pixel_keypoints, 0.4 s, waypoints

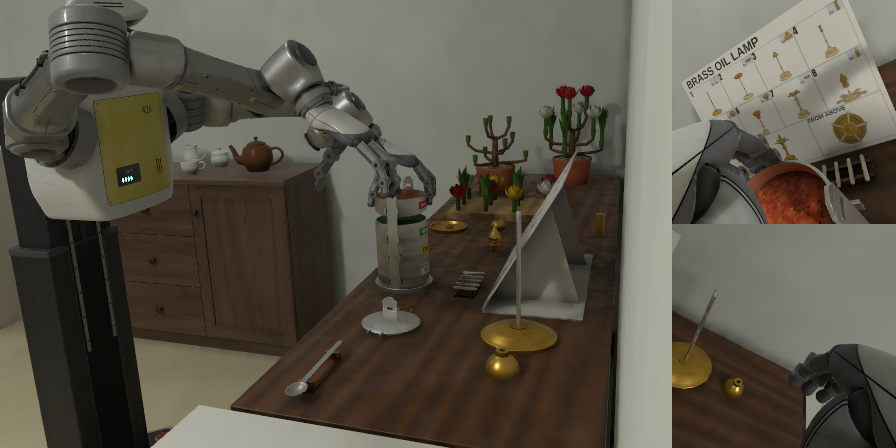R 35 -59 1134, 7 97 25, 81 10 -59, 104, tips 7 -22 127, 25 124 128, 7 124 128, -11 124 124. L 148 -51 1486, 9 96 26, -100 9 1, 104, tips 8 18 130, 26 -107 134, 7 -109 134, -12 -107 130. Base. Camera 531, -7 -97 -25

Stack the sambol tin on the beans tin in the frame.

R515341500t500500500i500500500m500500500 L562398503540481503591474503t502483504i499514501m500518500r501518501 B500500500
